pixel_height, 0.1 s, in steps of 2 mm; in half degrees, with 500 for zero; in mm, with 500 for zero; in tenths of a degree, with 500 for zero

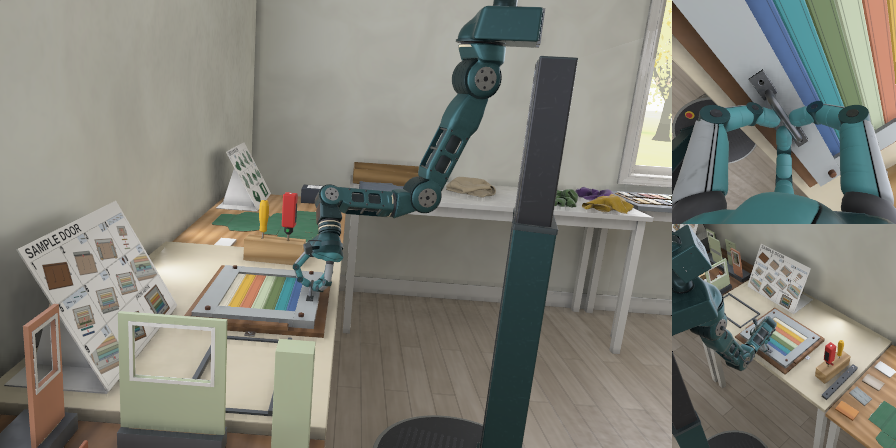R -28 534 1437, -26 96 -4, -45 -8 89, 12, tips 0 -14 136, 14 8 136, -12 7 135. Base. Camera 1379, 2 24 97, 100 -7 0

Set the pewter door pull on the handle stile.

R311288422500500500496t500500499i497498498m502499499
